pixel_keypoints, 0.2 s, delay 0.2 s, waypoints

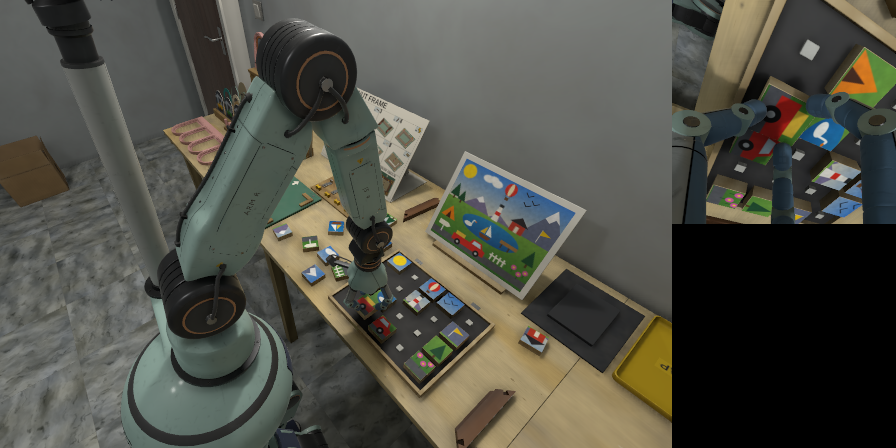R 76 192 875, 4 72 69, 81 -43 40, 42, tips 0 -25 146, 27 14 147, -29 15 147. Base. Camera 805, -4 -73 -69

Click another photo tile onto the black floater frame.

R531575505522625508536611501t500506498i488495496m513494496 B500500500
